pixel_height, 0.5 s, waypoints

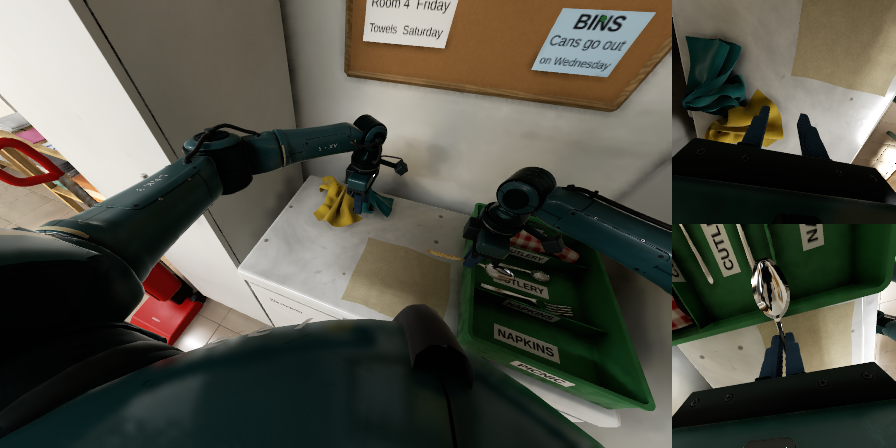R 306 454 286, 1 100 0, -43 1 -90, 6. L 71 456 472, 1 100 -1, -42 0 -91, 40. Base. Camera 580, 0 75 66, 100 0 0

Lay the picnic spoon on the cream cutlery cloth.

R408262090500497500498 L360203124 B500500500
